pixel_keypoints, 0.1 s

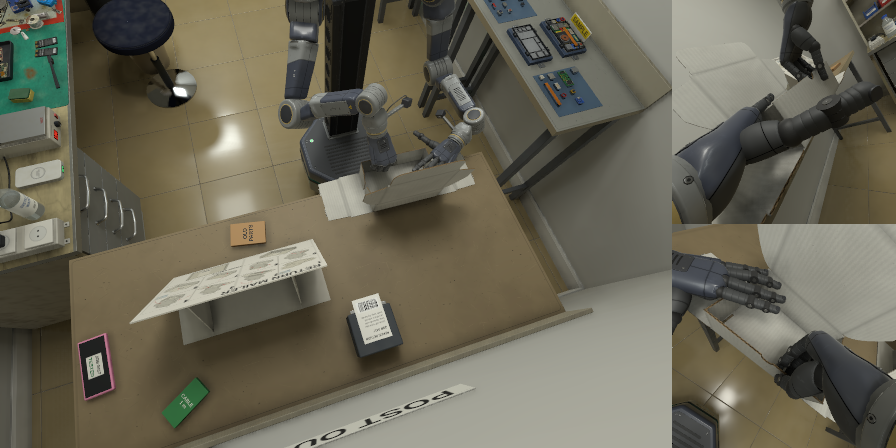R 153 -203 1076, -1 14 99, 41 91 -13, 0, tips 15 39 124, 22 52 124, 3 50 125, -12 47 121, -27 50 110. L 294 -171 1128, -47 68 56, 49 -33 81, 96, tips 123 -11 37, 34 -146 93, 6 -154 101, -23 -147 93, -49 -126 79. Base. Camera 983, 3 -35 -94

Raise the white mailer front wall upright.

R552386502544402502547410502t501533482i498485492m502491495r501496498l500500500 L607383509589418509579430510t500499501i500500500m500497496r500499500l499502502
